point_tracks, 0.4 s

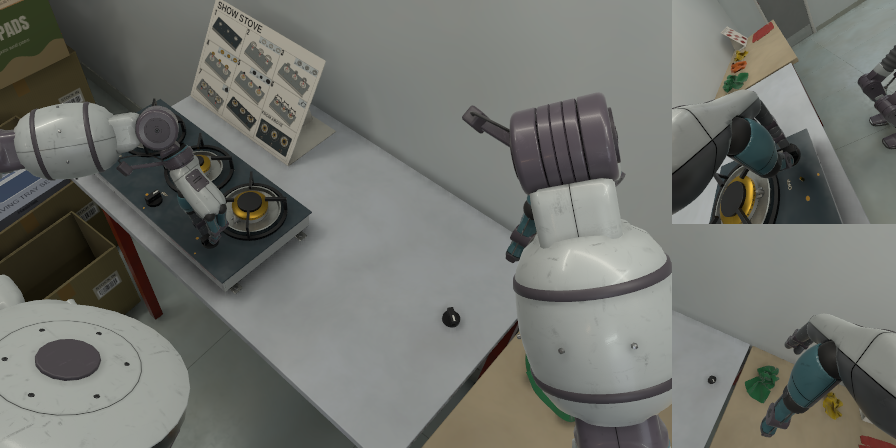R 280 -4 775, -1 62 78, 77 -49 40, 119, tips 21 -14 152, 30 130 154, 6 130 155. L -276 19 1309, -1 66 75, -80 -46 39, 0, tips 21 -44 153, 24 -73 155, 9 -56 79. Base. Camera 1183, 1 -62 -78
0: (583.5, 154.1, 0.681)
1: (517.0, 247.7, 0.747)
2: (584.9, 194.8, 0.803)
3: (0.021, -0.014, 0.152)
4: (0.030, 0.130, 0.154)
5: (0.006, 0.130, 0.155)
10: (198.8, 193.6, 1.218)
11: (204.6, 229.8, 1.313)
12: (211.2, 234.1, 1.305)
13: (0.021, -0.044, 0.153)
14: (0.024, -0.073, 0.155)
15: (0.009, -0.056, 0.079)
base: (0.000, 0.000, 0.000)

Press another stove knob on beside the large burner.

0: (583.8, 154.1, 0.681)
1: (517.2, 247.6, 0.748)
2: (585.2, 194.8, 0.803)
10: (192.1, 192.6, 1.250)
11: (197.5, 228.3, 1.343)
12: (204.3, 232.1, 1.336)
13: (0.023, -0.058, 0.149)
14: (0.026, -0.059, 0.151)
